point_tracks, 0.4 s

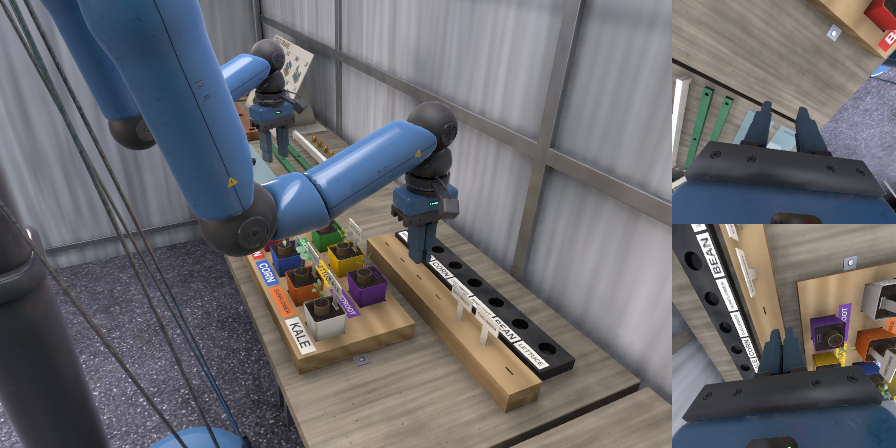R 143 49 855, 1 86 50, -92 20 -34, 7. L -145 -167 1196, 1 87 50, -73 35 -59, 35. Base. Camera 1457, -1 -86 -50
0: (424.8, 188.6, 0.794)
1: (425.8, 250.0, 0.859)
2: (412.0, 253.6, 0.850)
10: (270.5, 103.5, 1.136)
11: (264.9, 156.1, 1.180)
12: (283.5, 149.9, 1.212)
base: (0.000, 0.000, 0.000)

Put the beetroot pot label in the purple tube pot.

0: (466.3, 210.8, 0.753)
1: (464.8, 273.6, 0.818)
2: (450.0, 277.9, 0.808)
10: (270.5, 103.5, 1.136)
11: (264.9, 156.1, 1.180)
12: (283.5, 150.0, 1.212)
